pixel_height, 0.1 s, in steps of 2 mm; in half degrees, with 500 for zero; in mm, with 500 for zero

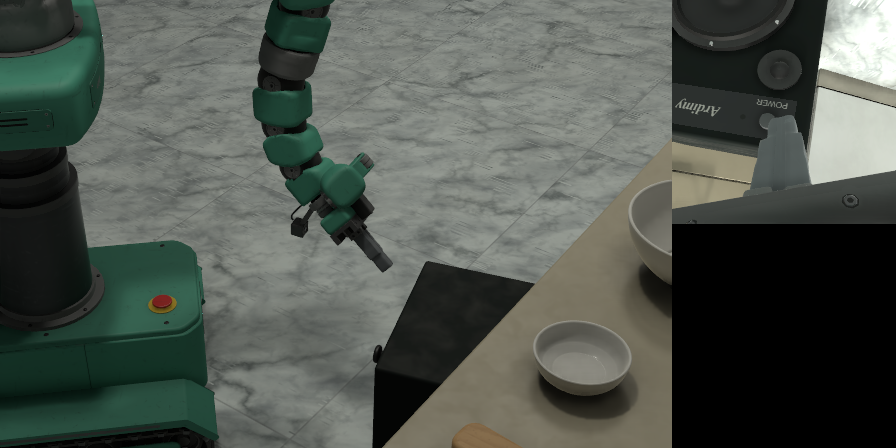R 81 1119 1467, 64 66 -40, 22 34 91, 0. Camera 1445, 0 58 82, 100 0 0

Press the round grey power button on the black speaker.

R389276156485503492501
